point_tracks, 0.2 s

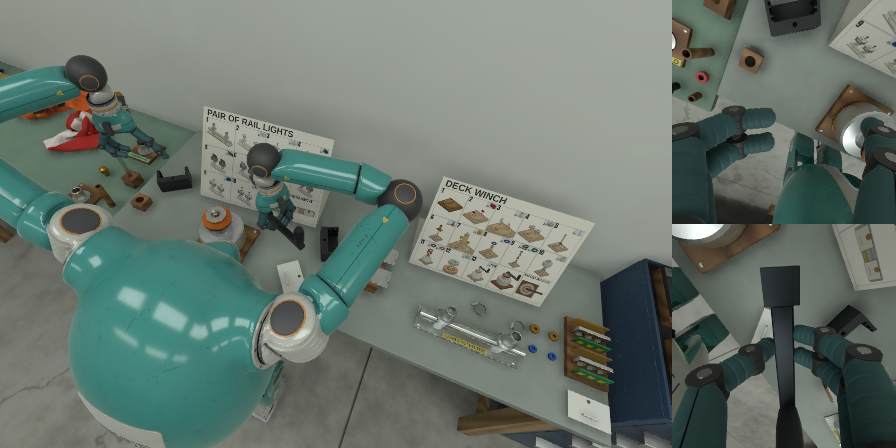R -156 -3 903, -2 56 83, 70 -58 41, 12, tips 0 -14 145, 12 14 146, -12 14 147. L -545 -188 903, -8 55 83, 99 0 10, 77, tips 0 79 144, 12 -15 131, -12 -15 130. Base. Camera 954, 9 -55 -83
0: (270.7, 193.6, 0.804)
1: (272.3, 225.4, 0.897)
2: (281.4, 218.5, 0.910)
3: (0.000, -0.014, 0.145)
4: (0.012, 0.014, 0.146)
5: (-0.012, 0.014, 0.147)
10: (111.4, 117.1, 0.803)
11: (151.3, 153.6, 0.908)
12: (113.3, 153.0, 0.898)
13: (0.000, 0.079, 0.144)
14: (0.012, -0.015, 0.131)
15: (-0.012, -0.015, 0.130)
base: (0.000, 0.000, 0.000)

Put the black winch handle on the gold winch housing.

0: (248.5, 188.2, 0.801)
1: (255.2, 219.3, 0.897)
2: (259.7, 213.7, 0.907)
3: (0.000, 0.010, 0.132)
4: (0.012, -0.004, 0.137)
5: (-0.012, -0.006, 0.138)
10: (111.3, 117.2, 0.804)
11: (151.2, 153.7, 0.908)
12: (113.2, 153.1, 0.898)
